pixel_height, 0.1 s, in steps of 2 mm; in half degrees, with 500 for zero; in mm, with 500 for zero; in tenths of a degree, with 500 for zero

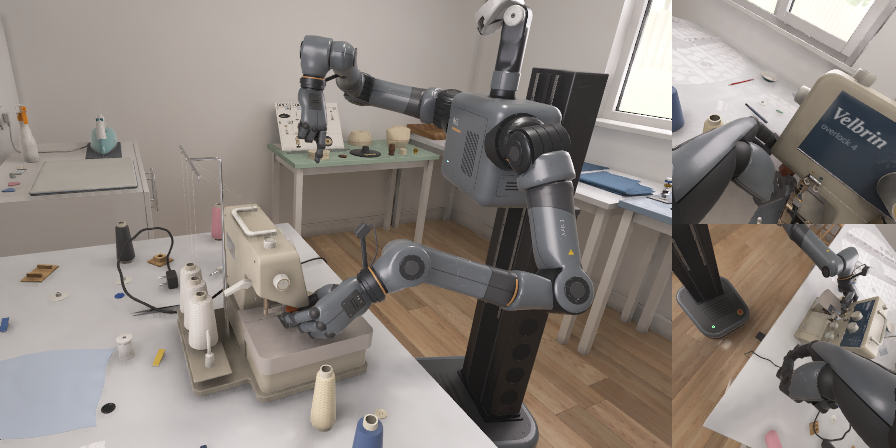R -59 239 1142, -28 83 49, 26 55 -79, 0, tips 35 77 95, 30 110 121, 6 40 65, -13 38 60. L -48 449 652, -75 52 41, 37 -19 91, 6, tips 16 -30 123, 25 -60 125, 6 -45 64, -14 -43 57. Base. Camera 1312, 2 38 92, 100 -6 0

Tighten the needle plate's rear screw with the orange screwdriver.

R307140536t500500500i500500500m500500500r500500500 L292315429500512500494t505478493i498523490m500500500r500500500 B500500500
